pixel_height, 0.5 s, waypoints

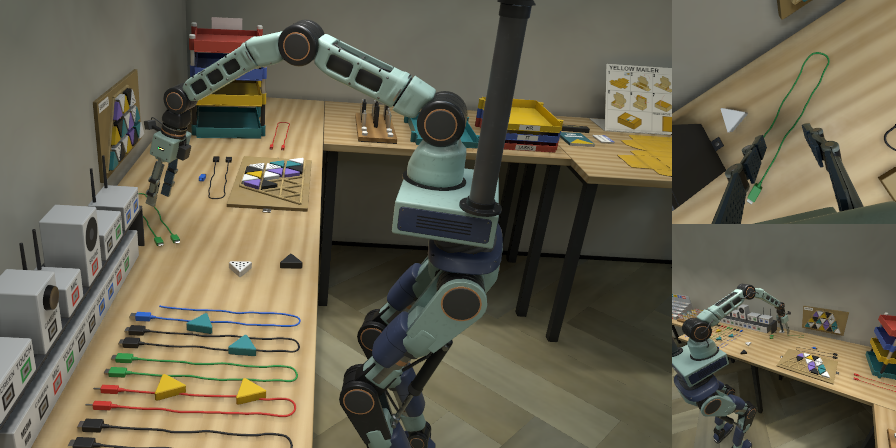R -427 709 1621, -26 96 7, 29 0 96, 64. Base. Camera 788, 3 43 90, 100 -7 0

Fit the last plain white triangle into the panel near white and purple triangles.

R122205065502491510500 B500500500
